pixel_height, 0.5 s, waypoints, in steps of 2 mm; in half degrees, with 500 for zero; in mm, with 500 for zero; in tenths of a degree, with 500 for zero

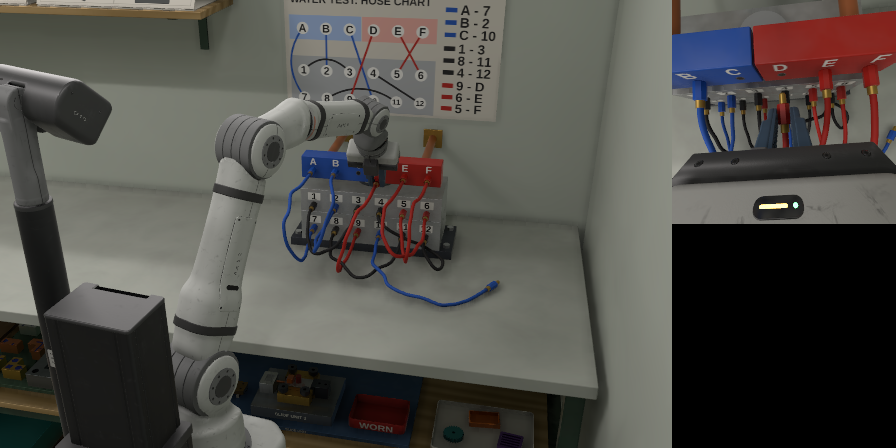R 87 668 1608, 11 85 51, 97 1 -22, 15. Base. Camera 1739, 0 44 90, 100 1 0

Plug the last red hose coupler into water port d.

R377180533500500500485 B500500500
